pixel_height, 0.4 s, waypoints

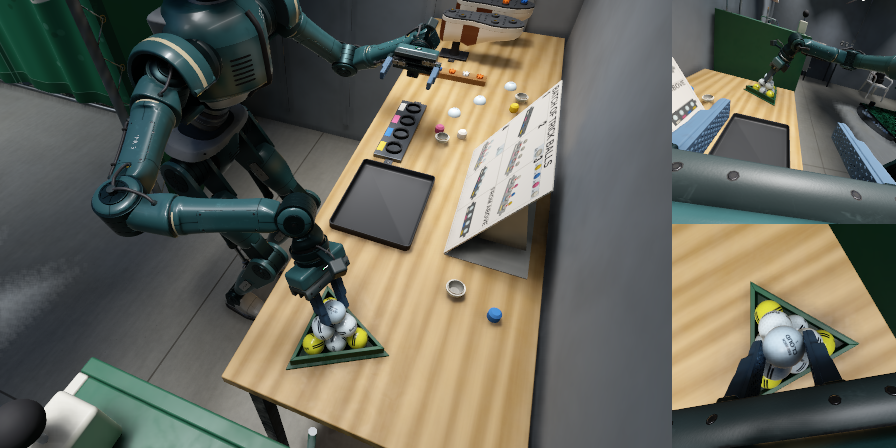R -5 693 401, 29 90 -33, -64 -8 -76, 41. L 176 544 978, -38 7 -92, -93 -3 37, 110. Base. Camera 794, 0 75 67, 100 0 0

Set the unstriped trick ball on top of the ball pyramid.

R333309100500500501510 L405078249 B500500500
